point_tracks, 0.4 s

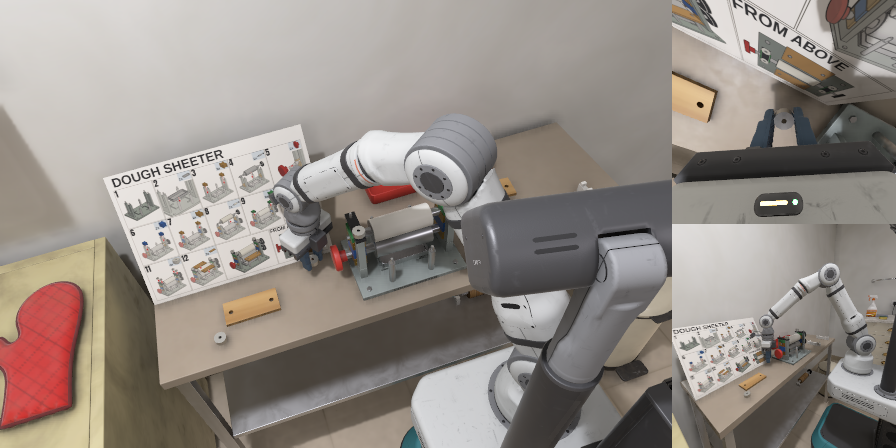R -52 80 1134, 10 65 75, 65 -61 44, 25. Base. Camera 1697, -10 -65 -75
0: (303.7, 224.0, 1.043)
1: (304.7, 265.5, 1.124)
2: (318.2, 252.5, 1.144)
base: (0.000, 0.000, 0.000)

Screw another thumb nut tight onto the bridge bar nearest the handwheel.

0: (304.8, 206.9, 1.007)
1: (310.6, 247.9, 1.092)
2: (314.7, 241.0, 1.103)
